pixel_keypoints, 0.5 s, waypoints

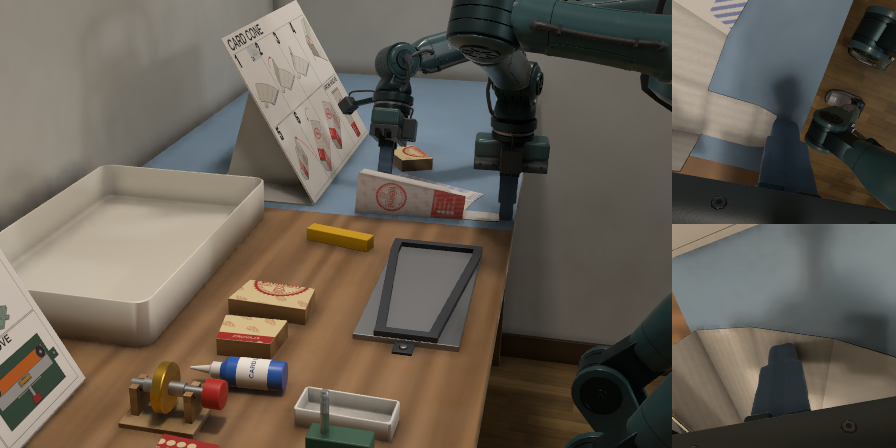R 80 -67 1561, -11 99 -4, 22 6 97, 0. L 268 -20 1455, -1 93 37, 98 8 -15, 0. Base. Camera 1317, 1 -93 -37

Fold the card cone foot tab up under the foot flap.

R554338501546442501548443501 L675374483674476498658474498 B500500500
